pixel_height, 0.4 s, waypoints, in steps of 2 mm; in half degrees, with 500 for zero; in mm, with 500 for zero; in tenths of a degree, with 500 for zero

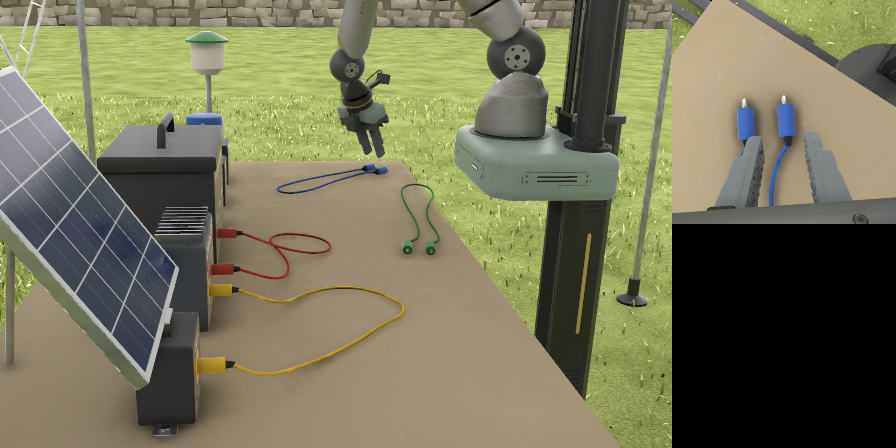R 95 388 1776, 30 91 29, 70 0 -71, 30. Base. Camera 1230, 1 31 95, 100 -2 0

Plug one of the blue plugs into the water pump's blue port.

R379167398500500500500 B500500500
